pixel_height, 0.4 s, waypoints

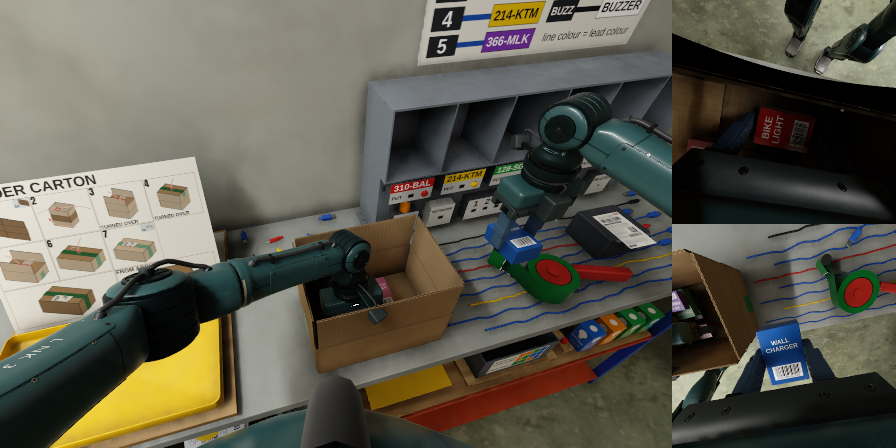R 301 407 389, 0 100 0, 96 0 28, 49. L 35 627 325, 7 97 -23, -96 0 -27, 80. Base. Head 0 44. Camera 657, 0 70 72, 100 0 0

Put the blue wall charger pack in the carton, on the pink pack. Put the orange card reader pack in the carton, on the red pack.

R512236250500500500490 L354326054503501501500 B500500500
